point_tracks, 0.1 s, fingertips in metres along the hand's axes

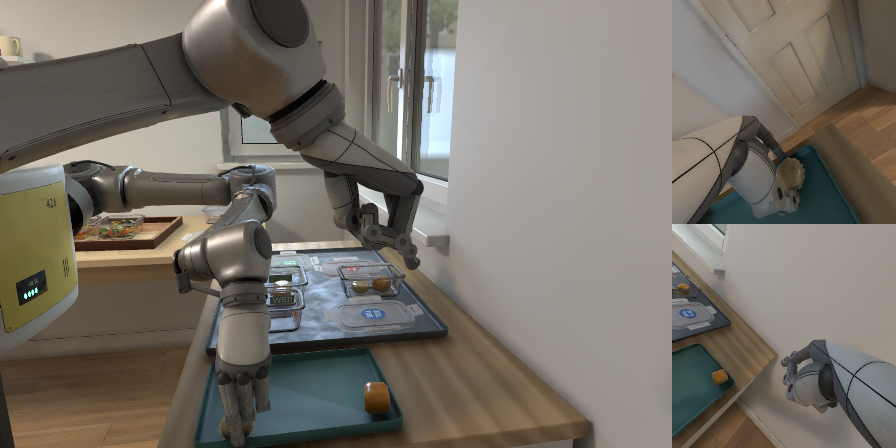R 30 45 414, 0 97 22, 92 -8 37, 0, tips 27 85 103, 31 114 134, 5 43 70, -11 40 63. L -130 260 555, 0 98 22, -22 -21 95, 30, tips 13 -19 134, 16 -84 136, 7 -47 79, -11 -44 70. Base. Camera 402, 0 -98 -22
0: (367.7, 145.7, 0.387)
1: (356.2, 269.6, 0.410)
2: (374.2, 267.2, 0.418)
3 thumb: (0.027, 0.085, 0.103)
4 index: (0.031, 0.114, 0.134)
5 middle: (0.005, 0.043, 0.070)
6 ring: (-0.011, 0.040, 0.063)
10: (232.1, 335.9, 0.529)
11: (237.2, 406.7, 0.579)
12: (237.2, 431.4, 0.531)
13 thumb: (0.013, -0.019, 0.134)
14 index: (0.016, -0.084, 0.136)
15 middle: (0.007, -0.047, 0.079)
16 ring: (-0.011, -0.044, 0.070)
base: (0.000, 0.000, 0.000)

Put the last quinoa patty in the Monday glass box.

0: (367.7, 145.7, 0.387)
1: (356.3, 269.7, 0.410)
2: (374.3, 267.3, 0.418)
3 thumb: (0.027, 0.086, 0.102)
4 index: (0.031, 0.119, 0.131)
5 middle: (0.006, 0.043, 0.069)
6 ring: (-0.010, 0.040, 0.064)
10: (232.2, 336.0, 0.529)
11: (237.2, 410.3, 0.571)
12: (237.3, 427.3, 0.539)
13 thumb: (0.014, -0.022, 0.133)
14 index: (0.017, -0.076, 0.134)
15 middle: (0.007, -0.047, 0.075)
16 ring: (-0.011, -0.044, 0.068)
